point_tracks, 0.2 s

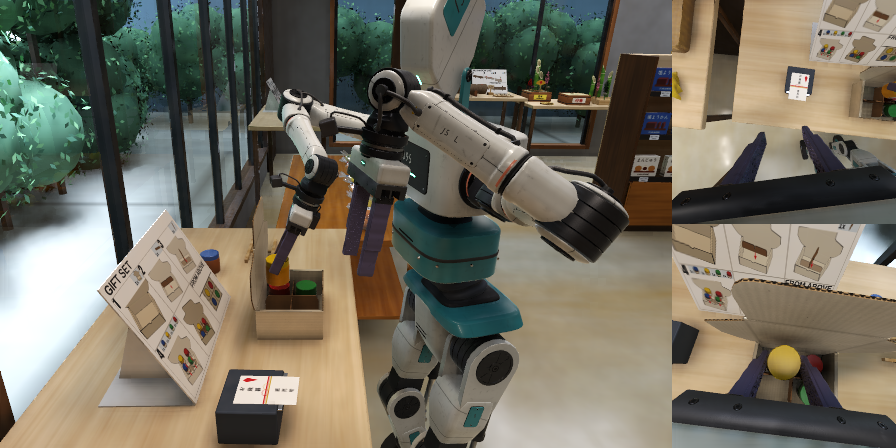R -144 94 1190, -43 84 34, -1 -38 93, 57. L 35 53 772, -18 93 32, -27 -36 89, 66. Base. Camera 703, 1 -93 -37
0: (295.8, 220.3, 1.150)
1: (274.2, 268.8, 1.154)
2: (277.4, 254.6, 1.226)
10: (372.9, 184.0, 0.734)
11: (349.0, 245.6, 0.810)
12: (366.1, 268.4, 0.733)
base: (0.000, 0.000, 0.000)

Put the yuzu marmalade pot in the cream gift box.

0: (294.1, 229.7, 1.146)
1: (272.6, 277.7, 1.153)
2: (275.1, 264.5, 1.217)
10: (373.1, 183.8, 0.734)
11: (349.2, 245.4, 0.810)
12: (366.3, 268.3, 0.734)
